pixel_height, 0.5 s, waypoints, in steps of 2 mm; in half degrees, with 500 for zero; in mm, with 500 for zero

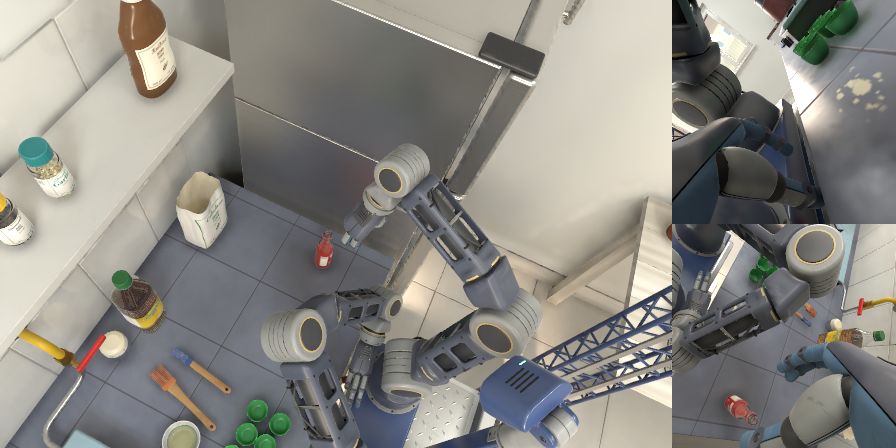R 159 903 474, 25 91 32, -75 39 -53, 64, tips 12 1 105, 20 77 106, 6 77 105, -9 34 56. L 176 1301 265, -10 95 -31, 28 32 90, 73, tips 20 -13 108, 18 -68 106, 4 -129 86, -15 -122 82. Camera 2022, 9 88 47, 99 -10 0

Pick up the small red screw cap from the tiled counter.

R367231560500500500499t500500500i500500500m500499500r500500499 L351376356500500500501t500500500i500500500m500501500r500500500
